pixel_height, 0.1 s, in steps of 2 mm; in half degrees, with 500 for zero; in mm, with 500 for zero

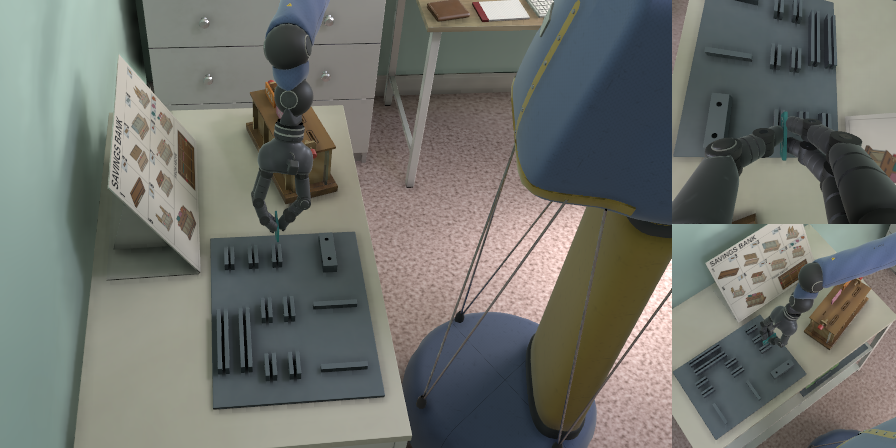R -50 1209 1146, -9 90 -42, -98 -15 -11, 0, tips 0 -10 176, 15 10 177, -15 9 178. Camera 2110, 4 73 69, 100 -6 0

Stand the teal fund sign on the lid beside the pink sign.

R279197465496495510500t500530482i500479489m500477488
